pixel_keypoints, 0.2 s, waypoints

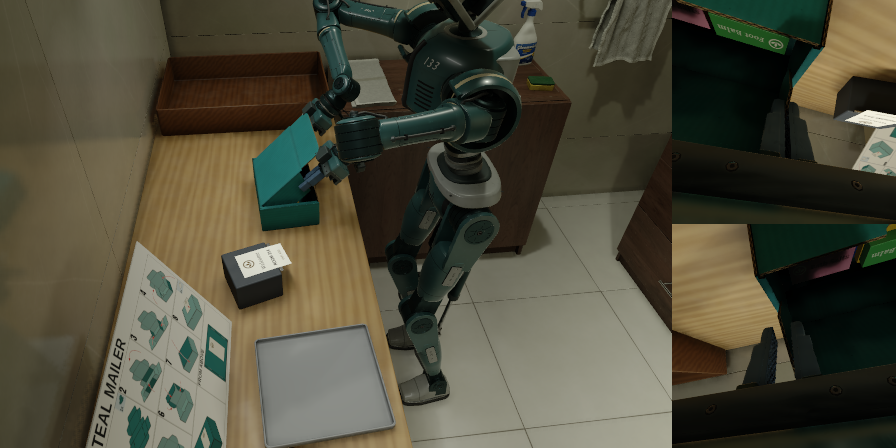R -116 -241 1578, -69 62 37, 16 63 -76, 16. L -82 -101 1419, -76 58 30, 23 67 -71, 2. Base. Camera 986, 1 -75 -66

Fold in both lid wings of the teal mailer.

R486318496463363504466373505 L503398500468446498467435502 B500500500
